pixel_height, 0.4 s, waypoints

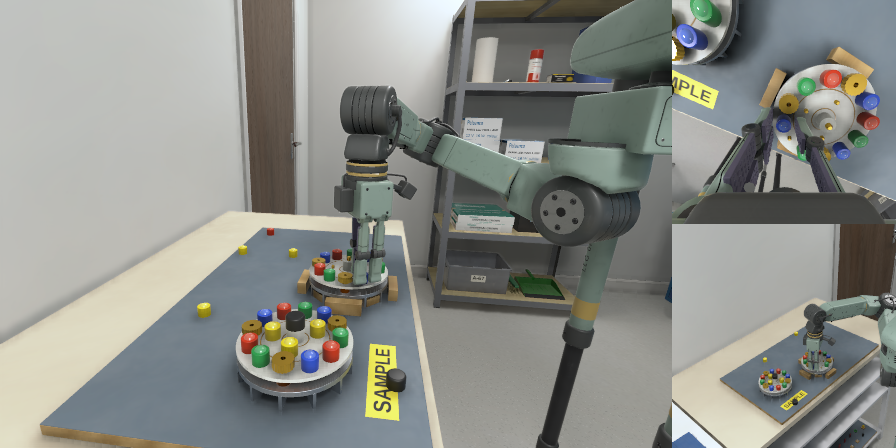R 48 233 536, 0 100 0, -34 0 94, 28. Base. Camera 315, 1 28 96, 100 -2 0

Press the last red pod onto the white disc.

R359254102500500501500 B500499500
